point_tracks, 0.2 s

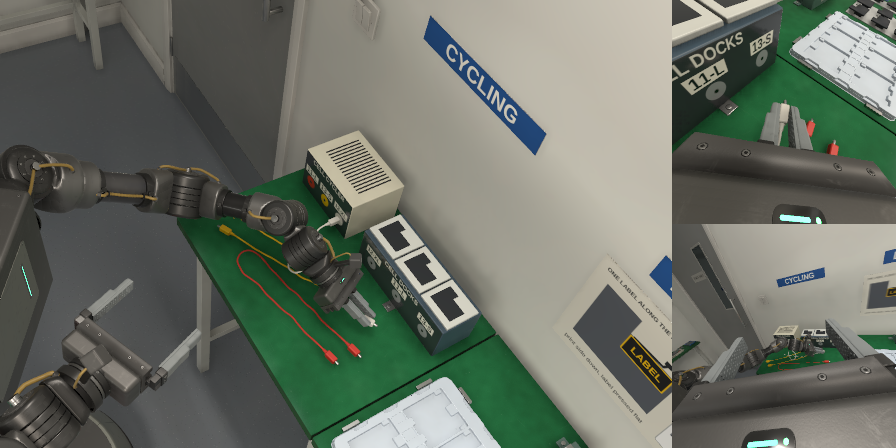R -241 122 1045, 54 -57 62, 81 54 -21, 110. L 66 201 1663, 63 72 28, -49 65 -58, 13. Base. Camera 1486, 14 -60 -79
0: (92.2, 374.1, 0.971)
1: (121.2, 285.9, 1.059)
2: (194.5, 340.5, 1.032)
10: (330.3, 277.3, 1.630)
11: (362.2, 321.8, 1.654)
12: (369.2, 310.9, 1.673)
base: (0.000, 0.000, 0.000)

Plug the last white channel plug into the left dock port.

0: (92.3, 374.3, 0.971)
1: (121.3, 286.1, 1.059)
2: (194.6, 340.7, 1.032)
10: (324.5, 273.3, 1.627)
11: (361.9, 310.2, 1.664)
12: (364.8, 302.9, 1.676)
